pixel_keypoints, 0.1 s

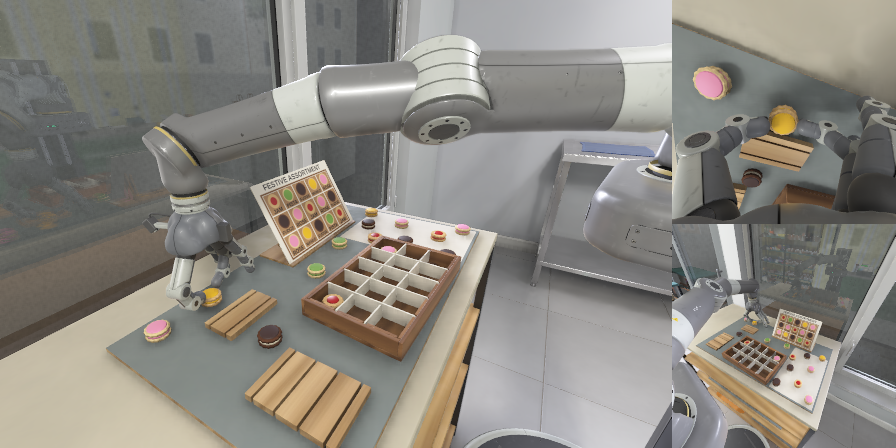R -245 133 630, 1 91 41, 25 -39 88, 32, tips 0 -30 158, 30 102 173, 0 26 160, -30 106 171. Base. Camera 414, -1 -91 -41

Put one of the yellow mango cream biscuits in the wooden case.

R362492474368587486379570467t500502499i500505496m500496499r500502498 B500500500
